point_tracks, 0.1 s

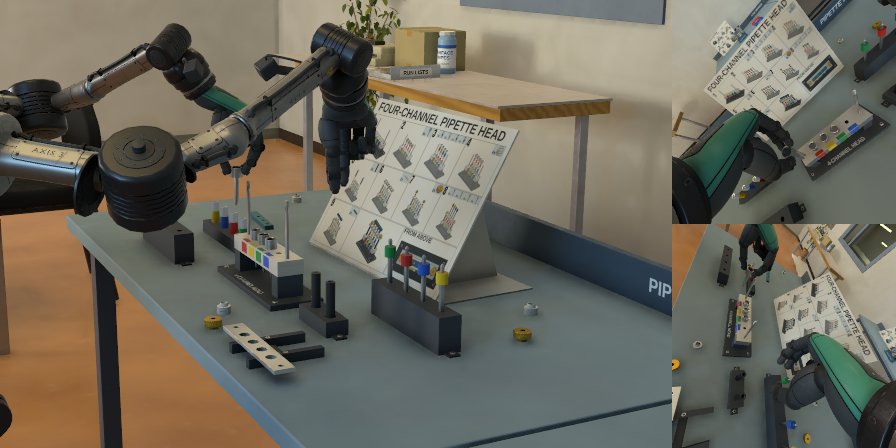R 1 -63 1594, 0 97 25, 8 -25 97, 33, tips 15 23 124, 24 71 125, 6 71 125, -10 40 66, -22 39 60. L -162 -95 1836, -1 97 25, -95 7 -31, 14, tips 15 -30 125, 24 -58 126, 7 -59 126, -10 -41 61, -21 -40 55. Base. Camera 548, 0 -97 -24
0: (335.3, 94.8, 1.564)
1: (334.0, 182.8, 1.569)
2: (336.8, 174.9, 1.620)
3: (0.015, 0.023, 0.124)
4: (0.024, 0.071, 0.125)
5: (0.006, 0.071, 0.125)
6: (-0.010, 0.040, 0.066)
7: (-0.022, 0.039, 0.060)
10: (235.2, 91.8, 1.806)
11: (226.2, 165.4, 1.831)
12: (246.4, 164.3, 1.842)
13: (0.015, -0.030, 0.125)
14: (0.024, -0.058, 0.126)
15: (0.007, -0.059, 0.126)
16: (-0.010, -0.041, 0.061)
17: (-0.021, -0.040, 0.055)
base: (0.000, 0.000, 0.000)

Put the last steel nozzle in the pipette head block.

0: (335.4, 94.7, 1.564)
1: (334.1, 182.8, 1.569)
2: (336.9, 174.9, 1.620)
3: (0.014, 0.023, 0.124)
4: (0.024, 0.070, 0.126)
6: (-0.011, 0.040, 0.066)
7: (-0.021, 0.039, 0.059)
10: (253.5, 94.0, 1.762)
11: (248.9, 169.2, 1.789)
12: (261.1, 168.4, 1.795)
13: (0.015, -0.036, 0.123)
14: (0.023, -0.056, 0.125)
15: (0.007, -0.056, 0.126)
16: (-0.010, -0.041, 0.060)
